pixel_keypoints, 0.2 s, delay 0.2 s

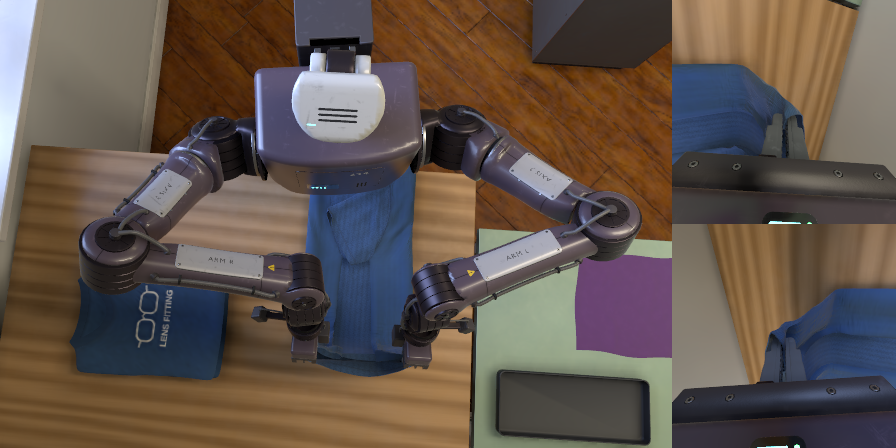R -58 263 1052, -1 59 81, 6 -81 59, 4. L 149 274 1052, -6 59 81, -4 81 -59, 4. Base. Camera 2074, 1 -14 -99

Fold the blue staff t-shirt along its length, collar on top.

R470636491471683490472671487 L582646490571691490571680487 B500500500
